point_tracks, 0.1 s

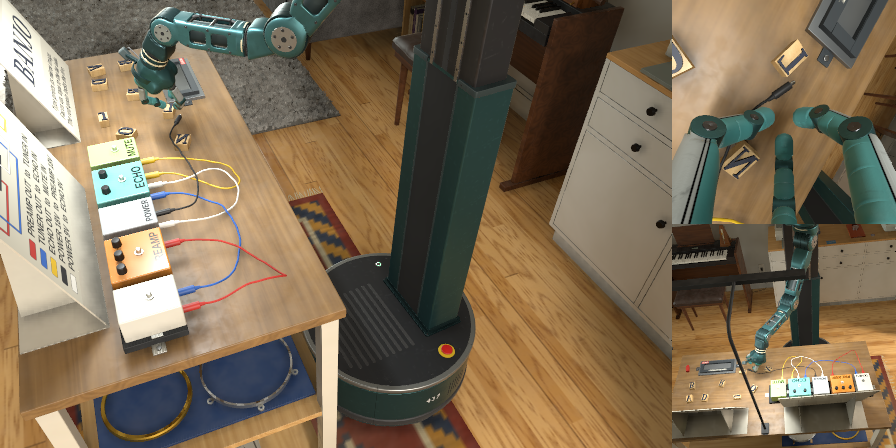R -410 -304 1448, 3 36 93, 90 -42 13, 21, tips 0 -19 152, 16 9 152, -16 9 153. Base. Camera 1668, 1 -74 -68
0: (153.4, 70.2, 1.336)
1: (161.0, 102.7, 1.445)
2: (176.6, 96.3, 1.450)
3: (0.000, -0.019, 0.152)
4: (0.016, 0.009, 0.152)
5: (-0.016, 0.009, 0.153)
base: (0.000, 0.000, 0.000)

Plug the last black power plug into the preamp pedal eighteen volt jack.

0: (153.8, 72.0, 1.344)
1: (161.9, 103.6, 1.454)
2: (177.6, 97.3, 1.459)
